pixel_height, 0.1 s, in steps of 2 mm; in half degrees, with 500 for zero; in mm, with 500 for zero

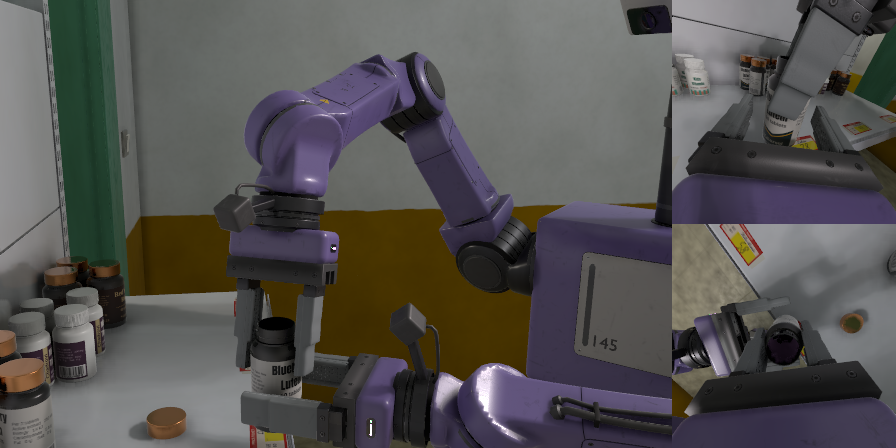R -56 263 579, -8 97 -25, -96 0 28, 47. L -58 294 583, -96 0 27, 27 0 96, 82. Camera 1475, 0 22 97, 100 -1 0

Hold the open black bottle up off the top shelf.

R274356606500500500493 L272385590
